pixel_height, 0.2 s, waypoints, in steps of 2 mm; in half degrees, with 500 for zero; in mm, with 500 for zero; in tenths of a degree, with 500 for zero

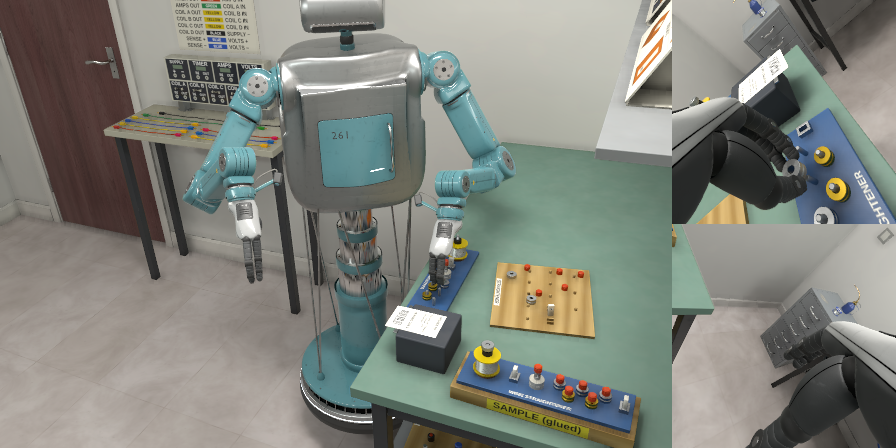R -231 757 1185, 0 100 0, 12 0 -99, 96, tips 15 -12 123, 21 106 124, 4 106 125. L 184 889 1278, 0 100 0, 28 0 96, 15, tips 15 -32 124, 24 -62 125, 6 -61 125. Base. Camera 1778, -4 49 87, 100 7 0

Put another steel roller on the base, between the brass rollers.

R255261510 L439278441500500500485t500492498i500502500m500504498 B500500500
